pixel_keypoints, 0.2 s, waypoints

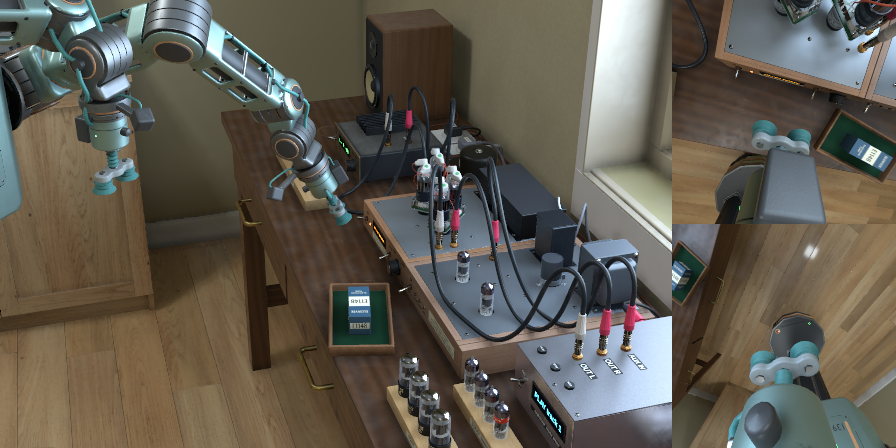R -311 -58 1446, 1 88 48, -50 42 -76, 40. L 9 -19 1922, 45 72 53, 26 45 -85, 40. Camera 1010, -2 -88 -48

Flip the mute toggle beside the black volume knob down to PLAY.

R270320500 L471394495504478495495458495
